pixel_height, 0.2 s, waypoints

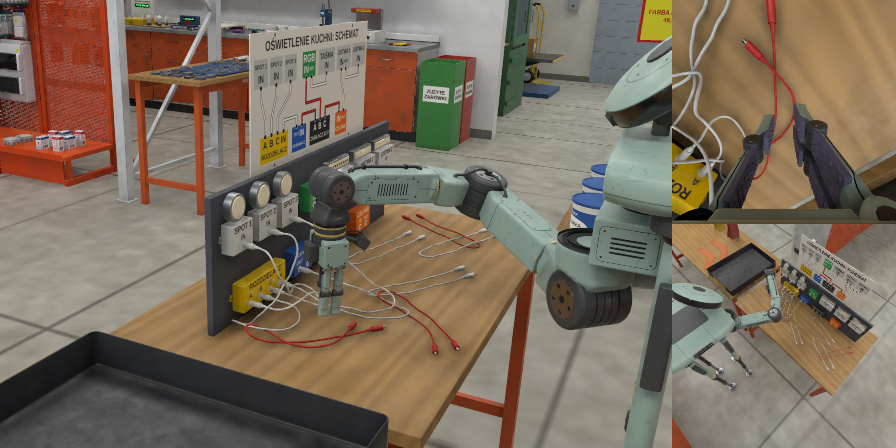R 1 637 1365, -1 100 2, 38 2 -93, 22. Base. Camera 729, 1 32 95, 100 -3 0

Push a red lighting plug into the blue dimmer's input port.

R330300092501542500500
